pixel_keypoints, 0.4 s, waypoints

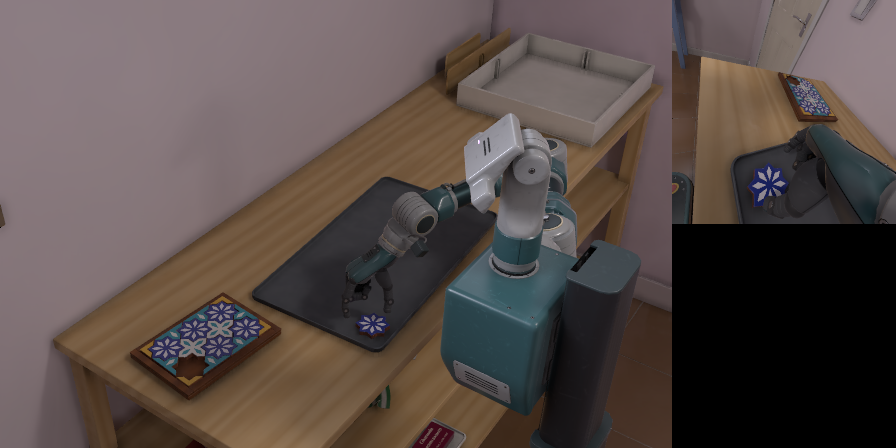R 63 175 1830, 3 91 42, -98 11 -17, 46, tips 15 5 125, 15 88 125, 6 43 74, -10 40 66, -22 39 60. Base. Camera 2091, 0 -82 -58

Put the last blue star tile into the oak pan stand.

R535554507552628507520637504t500500500i500500500m500500500r500500499l500500499 B500500500
